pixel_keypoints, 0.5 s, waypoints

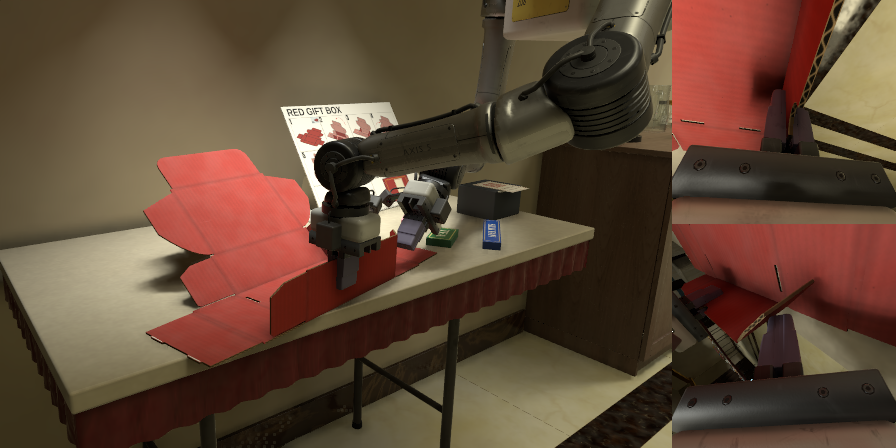R 126 31 967, -46 81 -36, 43 56 71, 0. L 11 81 812, -3 96 28, 78 20 -60, 3. Base. Camera 338, 1 -96 -27

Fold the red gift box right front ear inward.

R556436424529528439536535446 L509465501511582502502578499 B500500500
